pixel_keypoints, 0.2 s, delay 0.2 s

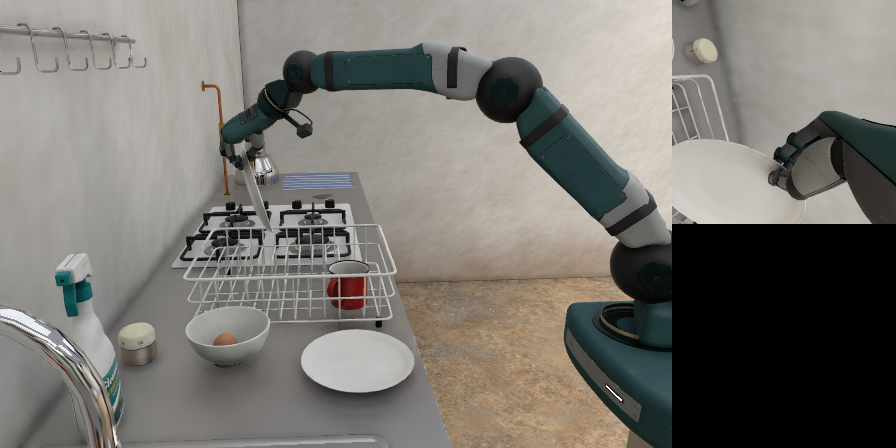R -190 -128 1067, -12 58 80, -97 10 -22, 0, tips 15 40 123, 24 52 124, 7 53 123. Camera 1435, -2 -95 -30

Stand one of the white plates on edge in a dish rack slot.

R399352547405411545396412545t506532483i496486493m498489494
